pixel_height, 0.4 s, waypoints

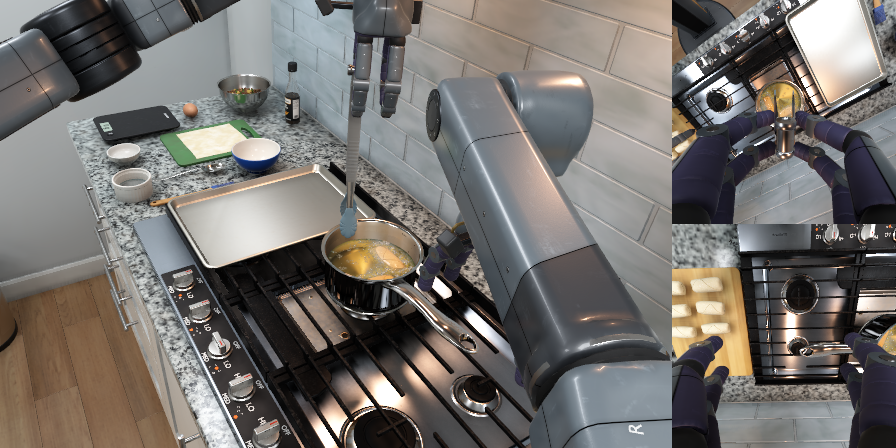R 199 477 487, 0 100 0, -51 0 86, 151, tips 22 -87 176, 22 87 176, -22 87 176, -22 -87 176. L 68 339 800, -3 100 1, 2 0 100, 21, tips 22 20 175, 22 -20 175, -22 -18 173, -22 19 173. Camera 744, 2 58 82, 100 -4 0

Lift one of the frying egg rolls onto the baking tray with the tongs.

R483316268 L394110407500468500485t500494498i500508497m500500500r500500500
